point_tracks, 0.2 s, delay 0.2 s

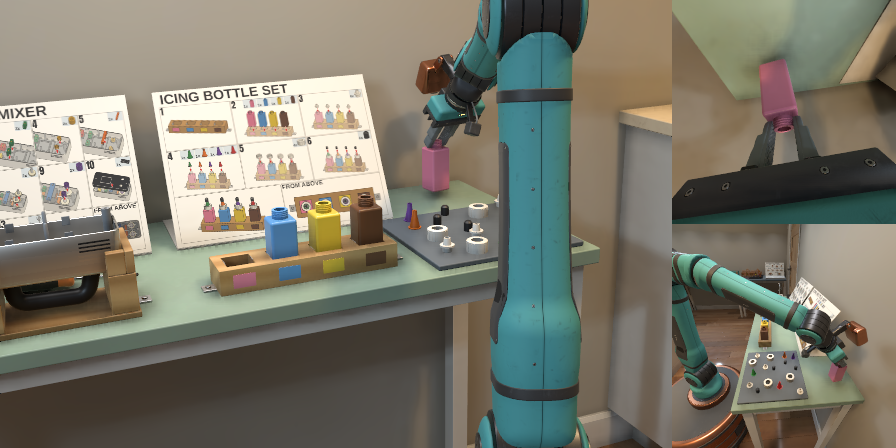R 210 -176 1770, -28 56 78, -88 18 -45, 25. Camera 506, -4 -95 -31
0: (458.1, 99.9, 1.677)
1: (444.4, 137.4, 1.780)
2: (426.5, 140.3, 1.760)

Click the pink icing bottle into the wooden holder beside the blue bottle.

0: (442.6, 76.1, 1.552)
1: (424.4, 119.6, 1.649)
2: (415.4, 120.7, 1.640)
